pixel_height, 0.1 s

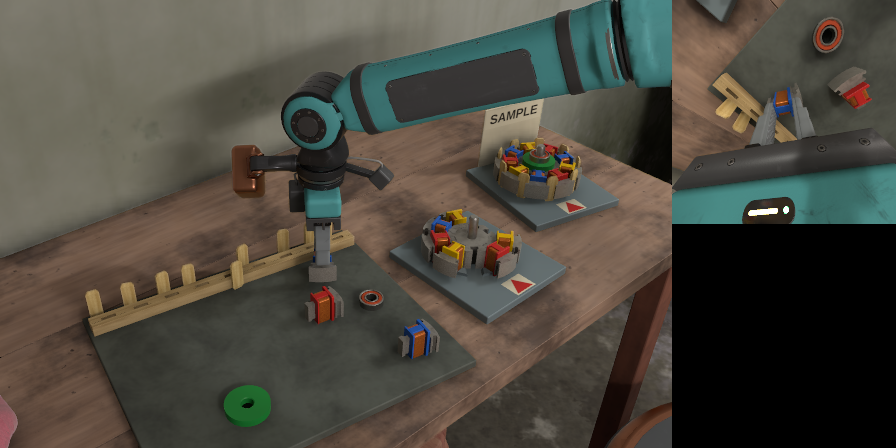R -19 651 867, 0 100 0, 7 0 -100, 24. Camera 710, 0 57 82, 100 0 0

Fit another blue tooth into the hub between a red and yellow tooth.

R321248061500500500476
